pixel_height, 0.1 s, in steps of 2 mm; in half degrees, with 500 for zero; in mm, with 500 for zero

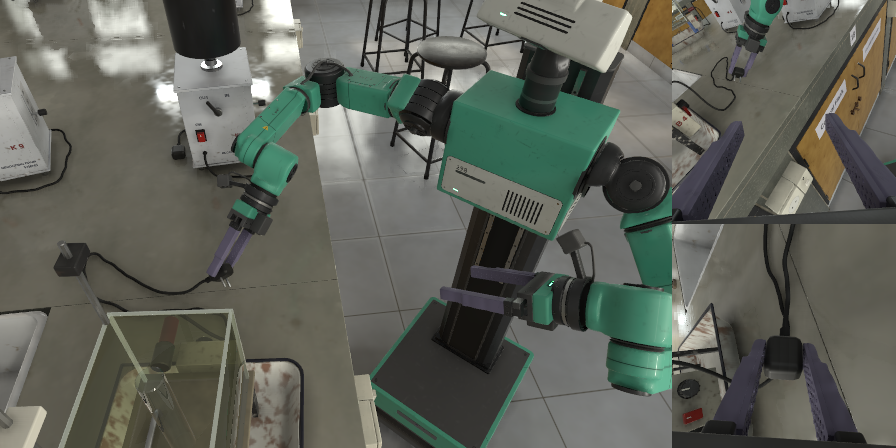R -217 701 594, -48 65 -59, 29 75 59, 35. L 198 564 455, -72 43 55, 68 27 68, 80. Camera 1665, 0 70 72, 100 -1 0

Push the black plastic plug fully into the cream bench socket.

R233275486477498479490 L464282550500500500500
